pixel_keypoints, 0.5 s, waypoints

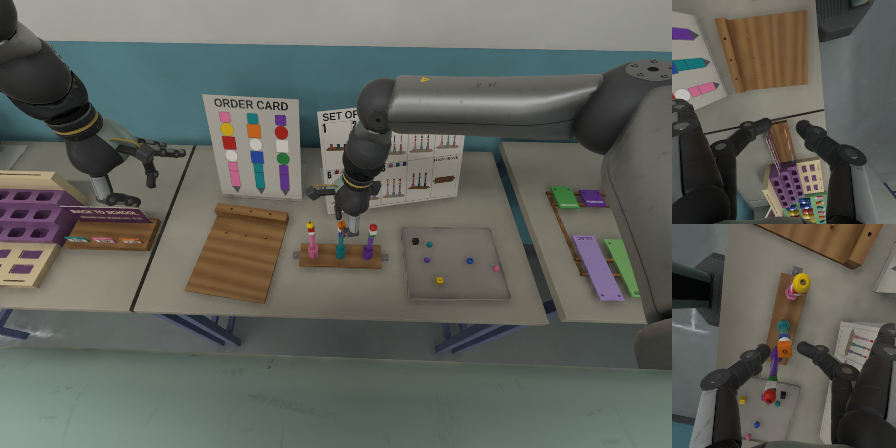R 15 -3 687, -17 55 81, -28 -82 50, 30, tips 0 -25 145, 23 101 131, 0 23 147, -23 103 129. L -362 -62 545, 1 52 86, -33 81 -49, 27, tips 0 23 144, 23 -100 131, 0 -22 146, -23 -102 129. Base. Head 2 59. Camera 768, 0 -52 -86

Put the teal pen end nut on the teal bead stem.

R527425439520497445508468448t500500500i500503497m500500500r500500500 L260376500296465498315433503t500500500i500498498r500500500 B500500500
